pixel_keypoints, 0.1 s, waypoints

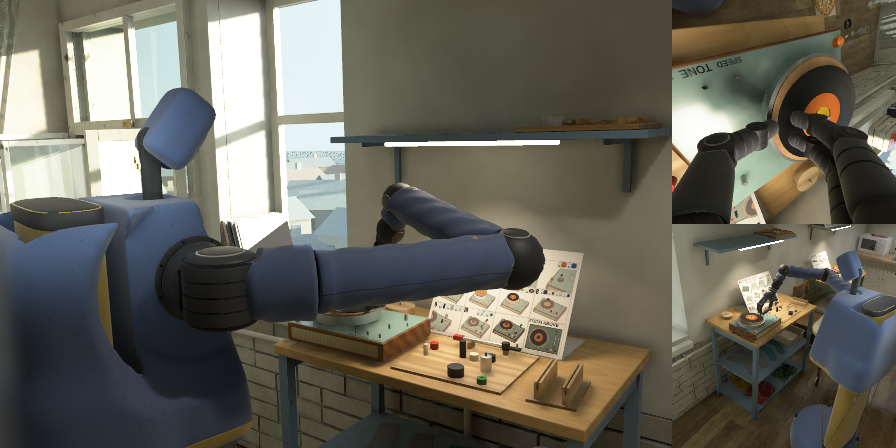R 83 225 1758, -24 80 55, -48 -59 65, 14, tips 0 -19 177, 15 17 178, -15 17 178. Base. Camera 623, -3 -99 -15

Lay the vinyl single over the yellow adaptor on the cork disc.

R541566504532621502524607504t500500500i500500500m500500500 B500500500
